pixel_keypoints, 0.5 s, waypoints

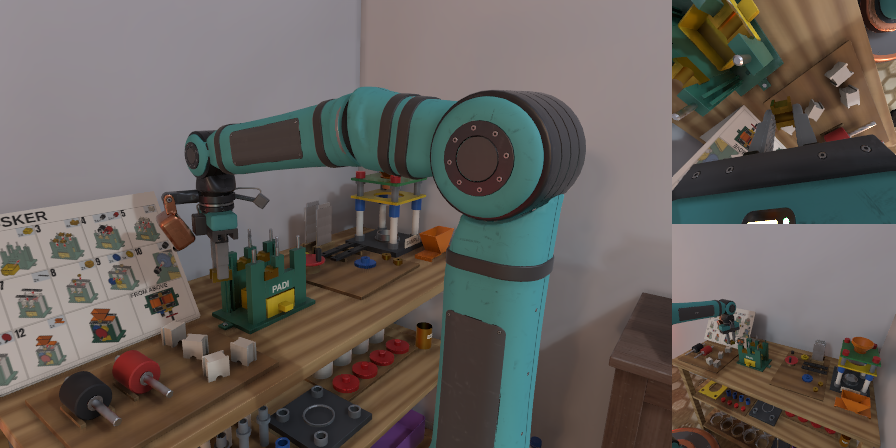R -224 88 898, -1 97 25, 46 23 -86, 25. Base. Camera 464, 0 -97 -26

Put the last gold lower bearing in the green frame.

R421405559421491543426493572 B500500500
